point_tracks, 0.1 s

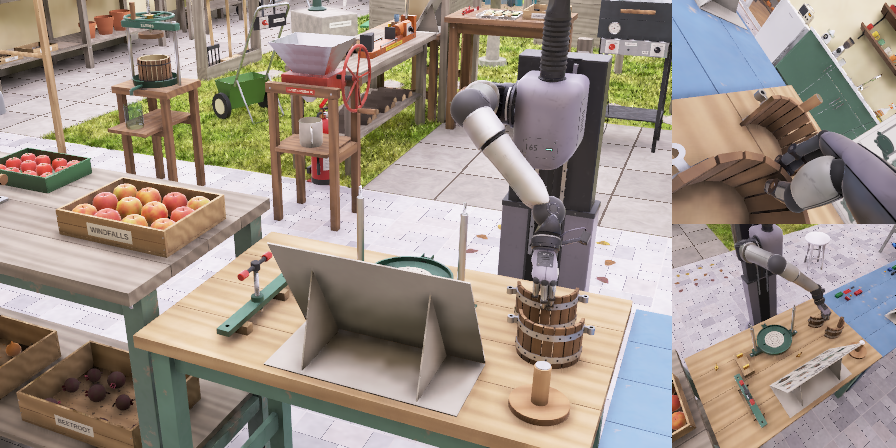R 455 173 1722, 1 92 40, -26 39 -88, 3, tips 13 30 104, 20 45 105, 5 45 105, -9 34 52. Base. Camera 938, -2 -92 -40
0: (550.4, 253.2, 1.674)
1: (545.4, 300.6, 1.732)
2: (545.1, 305.6, 1.712)
3: (0.013, 0.030, 0.104)
4: (0.020, 0.045, 0.105)
5: (0.005, 0.045, 0.105)
6: (-0.009, 0.034, 0.052)
base: (0.000, 0.000, 0.000)

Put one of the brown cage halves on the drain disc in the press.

0: (550.7, 250.9, 1.672)
1: (545.6, 298.7, 1.729)
2: (545.4, 303.1, 1.711)
3: (0.018, 0.063, 0.085)
4: (0.016, 0.028, 0.096)
5: (0.004, 0.029, 0.095)
6: (-0.009, 0.034, 0.051)
